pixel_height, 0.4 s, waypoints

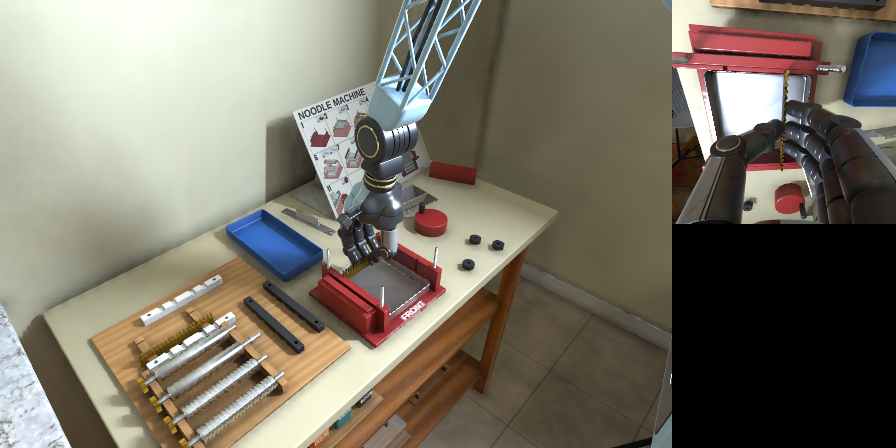R 54 608 732, -8 99 7, -67 -10 73, 0, tips 0 -11 176, 30 10 178, 0 10 178, -30 10 178. Base. Camera 697, -2 59 81, 100 3 0

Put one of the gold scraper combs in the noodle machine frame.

R368256079t500520490i500490495m500490496r500490496 B500500500
